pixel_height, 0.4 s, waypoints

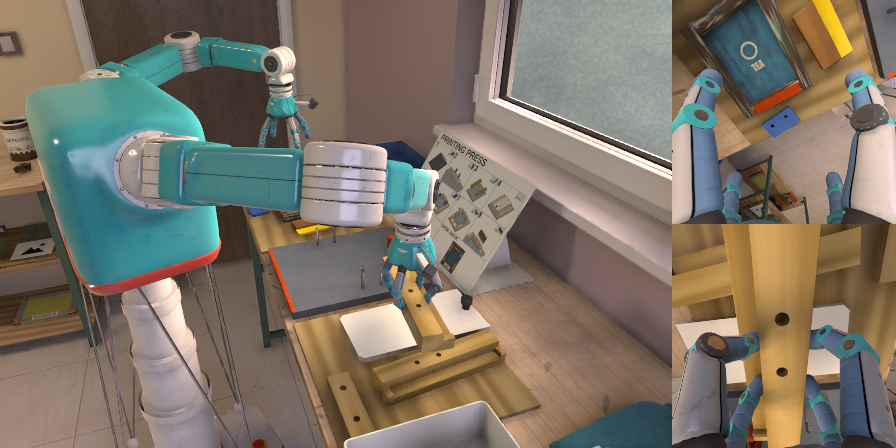R 117 568 763, 0 100 0, -83 0 56, 48, tips 0 -30 122, 31 0 123, 0 31 122, -31 0 122. L -158 468 1352, 0 100 0, 55 0 -84, 126, tips 0 73 123, 73 0 123, 0 -73 123, -73 0 123. Base. Camera 703, -2 48 88, 100 3 0

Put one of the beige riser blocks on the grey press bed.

R389272135501429500485t500528486i462500478m500462479r537500479 L284140235 B501500500
